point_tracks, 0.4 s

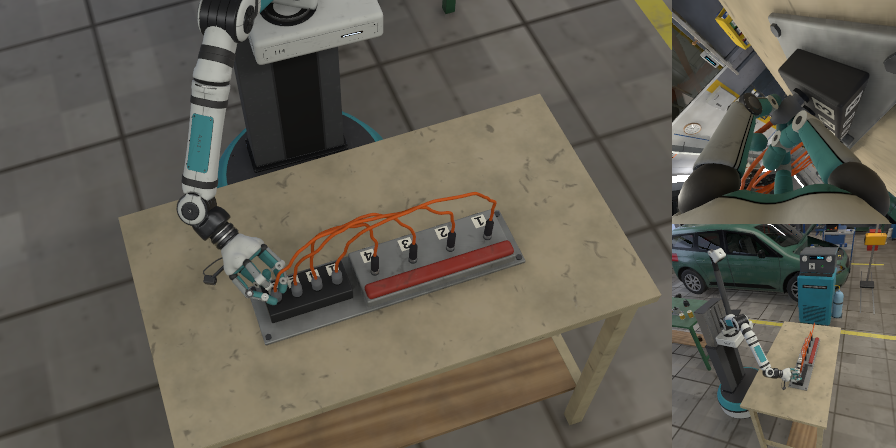R -126 146 1979, 68 73 5, 69 -66 30, 13, tips 0 -19 150, -20 7 93, 4 12 142, -8 10 143, -26 -9 108. Base. Camera 2618, -4 -54 -84
0: (238.0, 250.3, 1.974)
1: (270.9, 296.2, 1.974)
2: (281.8, 285.6, 1.984)
3: (0.000, -0.019, 0.150)
4: (-0.020, 0.007, 0.093)
5: (0.004, 0.012, 0.142)
6: (-0.008, 0.010, 0.143)
7: (-0.026, -0.009, 0.108)
base: (0.000, 0.000, 0.000)

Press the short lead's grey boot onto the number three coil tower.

0: (239.1, 252.8, 1.985)
1: (274.0, 296.4, 1.989)
2: (280.5, 290.0, 1.995)
3: (0.000, 0.008, 0.133)
5: (-0.003, -0.002, 0.132)
6: (0.003, -0.003, 0.133)
7: (-0.026, -0.008, 0.108)
